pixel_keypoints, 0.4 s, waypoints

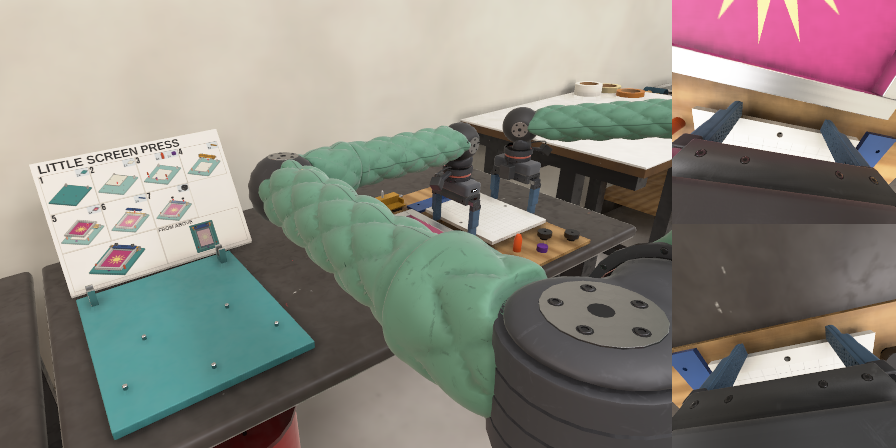R 469 -58 1289, 5 89 45, 52 36 -77, 110. L 291 -1 1195, 5 90 44, -53 -36 77, 110. Base. Camera 1322, -5 -89 -45

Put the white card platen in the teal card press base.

R677386484652441484692463483 L618412485597469487634495485 B500500500
